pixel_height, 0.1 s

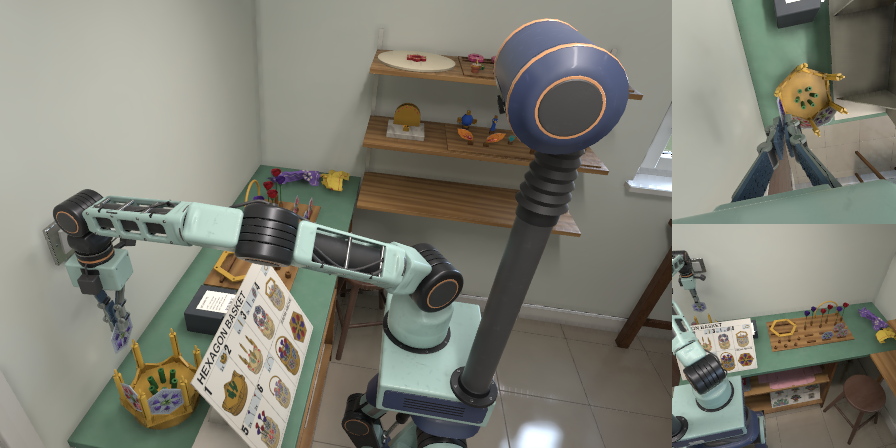R -426 720 660, 1 100 1, 100 -1 -7, 4. Base. Camera 970, 3 55 83, 100 -6 0

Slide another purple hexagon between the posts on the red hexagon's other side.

R115326242499500501496 B500500500
